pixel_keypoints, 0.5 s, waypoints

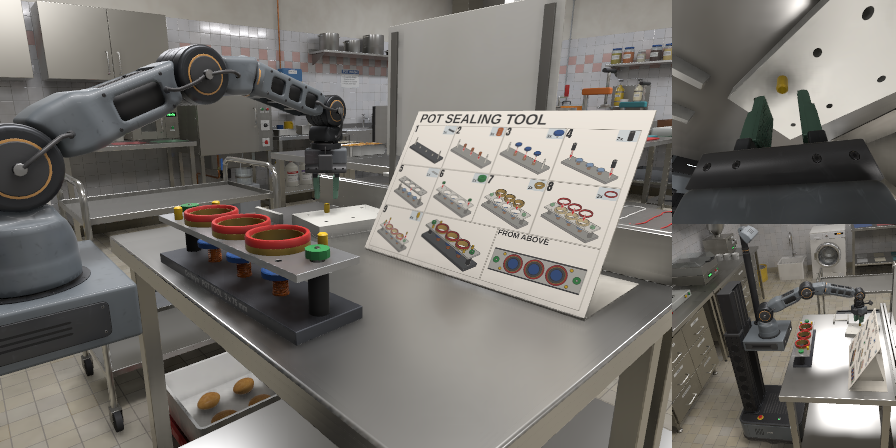R -22 -74 1086, 1 97 24, 100 0 -2, 32. Base. Camera 273, -1 -97 -24

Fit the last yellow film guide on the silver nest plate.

R489397509479472509500472509 B500500500
